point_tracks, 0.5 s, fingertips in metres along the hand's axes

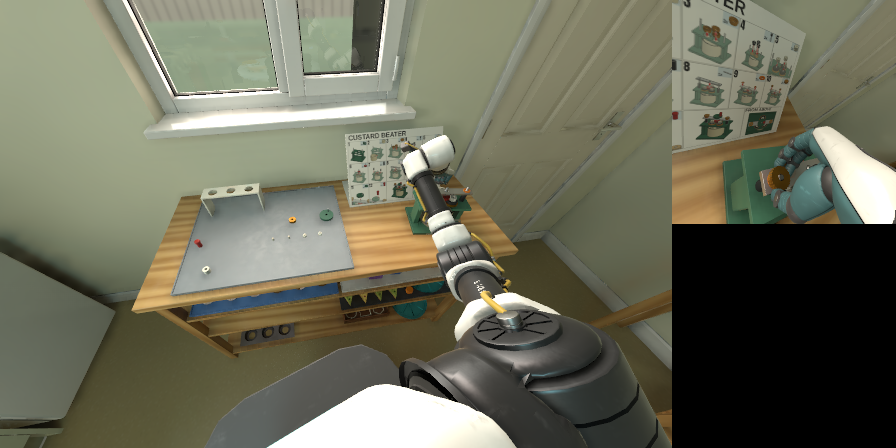R 331 -128 806, 0 67 75, 65 -57 50, 20, tips 12 30 124, 24 66 125, 6 63 125, -10 43 56, -22 42 51. Base. Head -25 48. Camera 1542, 0 -67 -74
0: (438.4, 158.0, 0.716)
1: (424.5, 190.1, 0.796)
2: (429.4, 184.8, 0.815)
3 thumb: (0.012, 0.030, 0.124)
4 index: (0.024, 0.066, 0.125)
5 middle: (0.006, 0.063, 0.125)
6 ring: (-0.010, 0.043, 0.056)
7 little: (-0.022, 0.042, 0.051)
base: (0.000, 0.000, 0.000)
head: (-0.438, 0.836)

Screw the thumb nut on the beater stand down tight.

0: (438.1, 157.9, 0.716)
1: (425.0, 188.9, 0.800)
2: (428.8, 185.9, 0.811)
3 thumb: (0.022, 0.058, 0.113)
4 index: (0.022, 0.052, 0.120)
5 middle: (0.005, 0.048, 0.118)
6 ring: (-0.011, 0.042, 0.057)
